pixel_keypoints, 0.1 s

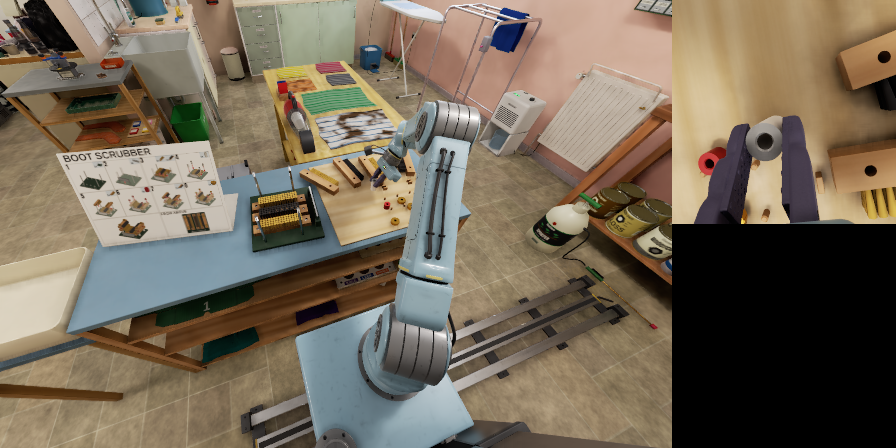R 141 -166 875, -52 66 54, -32 -74 59, 21. Base. Head -19 52. Camera 665, 0 -62 -78

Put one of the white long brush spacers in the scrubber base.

R545385480526428489523423475 B500500500
